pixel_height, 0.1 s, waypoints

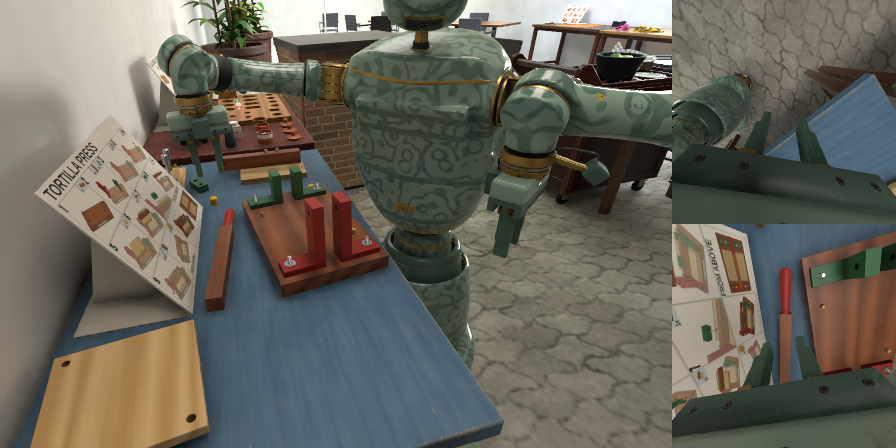R -275 306 759, 2 100 0, 93 -2 38, 32. L 257 340 505, 0 100 0, -65 0 -76, 36. Base. Camera 483, -2 51 86, 100 3 0

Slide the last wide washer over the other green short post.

R193159177503541501500 L506241143501501500500 B500500501
